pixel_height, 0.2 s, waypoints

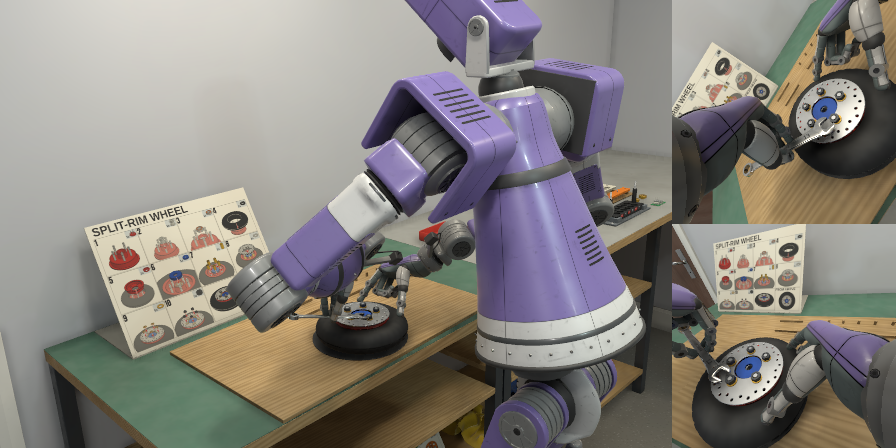R 67 646 1395, -47 76 -46, -70 0 72, 72, tips 15 -13 123, 15 104 124, 6 43 74, -10 40 66. L -37 612 1288, -20 98 -6, 36 1 -93, 8, tips 15 -35 124, 24 -57 125, 7 -58 125, -10 -43 56. Base. Camera 709, -1 31 95, 100 5 0

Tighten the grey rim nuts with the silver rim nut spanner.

R380307054501500499485t492515503i498487502m500500499r500500499 L331313096501498502492t503480493i497511496m499509495r500501500 B500500500
